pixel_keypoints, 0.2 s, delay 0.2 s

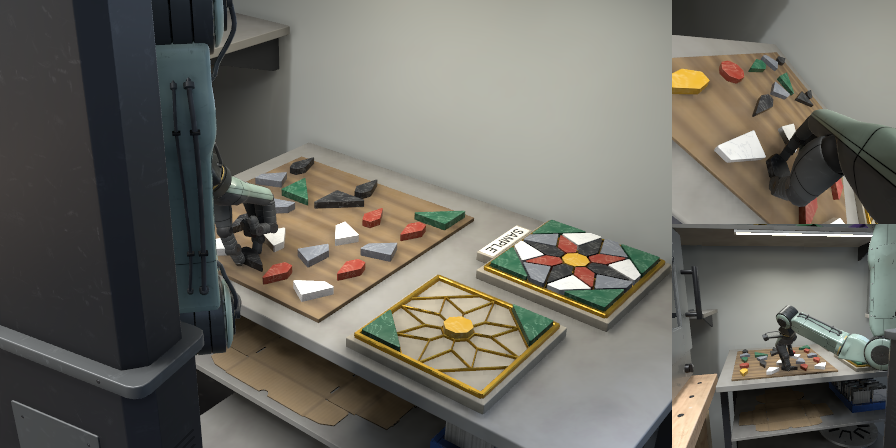R -157 47 1597, 14 92 38, 58 -38 72, 16, tips 20 31 148, 20 79 150, 8 52 86, -14 48 76. Base. Camera 821, 1 -88 -47

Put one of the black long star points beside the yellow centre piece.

R400441499409538502416530496t501510498i501490498m500500494r500501495 B500500500
